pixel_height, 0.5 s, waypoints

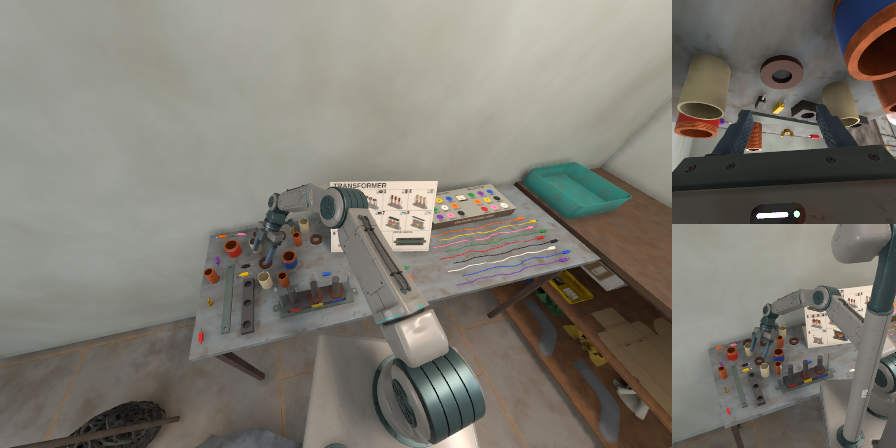R -293 743 495, -41 80 -44, 73 0 -68, 74. Base. Head 6 49. Camera 810, 0 75 66, 100 0 0

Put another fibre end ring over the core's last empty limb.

R264260018500509500500 B500500500 E501500
